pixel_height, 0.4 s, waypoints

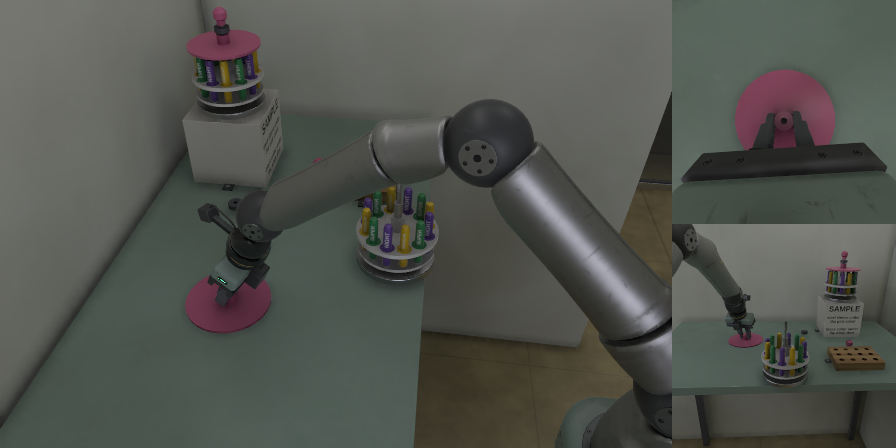R -203 744 744, -37 91 19, 46 0 89, 24. Base. Camera 767, -1 62 78, 100 2 0

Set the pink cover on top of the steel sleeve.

R227288031501500501495 B500500500
